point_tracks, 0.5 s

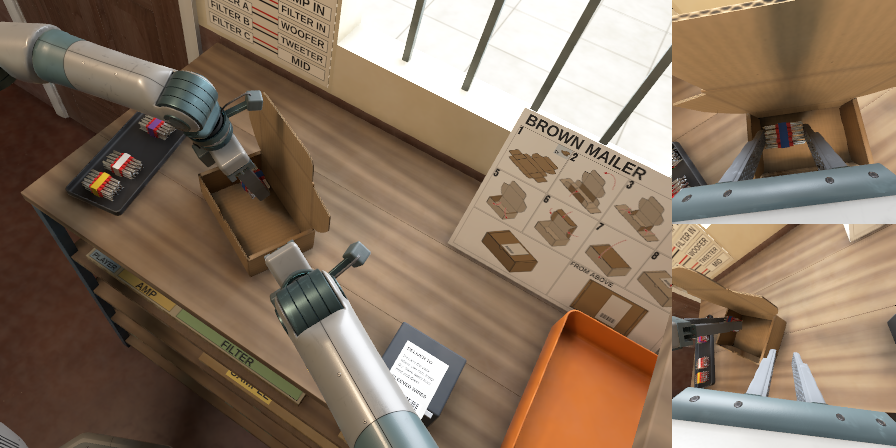R -66 82 861, -15 -5 99, 51 85 12, 30. L -159 -87 1006, 22 36 91, 52 74 -42, 69. Base. Camera 888, 10 -55 -83
0: (301.1, 285.8, 0.742)
1: (286.8, 260.3, 0.858)
2: (302.7, 286.1, 0.864)
10: (225.7, 146.8, 0.897)
11: (262.3, 194.2, 0.987)
12: (241.1, 161.3, 1.024)
base: (0.000, 0.000, 0.000)

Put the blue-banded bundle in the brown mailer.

0: (300.5, 285.2, 0.743)
1: (286.3, 259.9, 0.858)
2: (302.2, 285.6, 0.864)
10: (226.1, 168.8, 0.949)
11: (259.6, 210.0, 1.041)
12: (242.1, 182.3, 1.074)
